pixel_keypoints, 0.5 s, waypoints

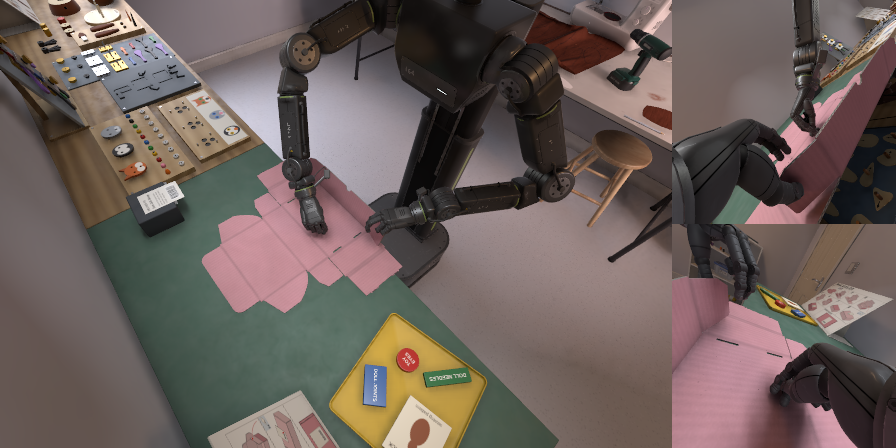R -39 19 998, 22 65 73, 21 70 -68, 0, tips 13 51 99, 20 38 104, 4 32 99, -8 34 49, -18 34 44. L 114 15 946, -53 55 65, 83 18 52, 36, tips 12 -14 104, 20 -63 106, 5 -63 105, -8 -34 56, -18 -33 50. Base. Camera 1629, 4 -56 -83

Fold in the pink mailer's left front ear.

R476468505486505505487512505t499488505i501503499m500510505r499502498l500501500 L549474472530507483517496499t501498500i500499500m500501500r500499500l501500500 B500500500
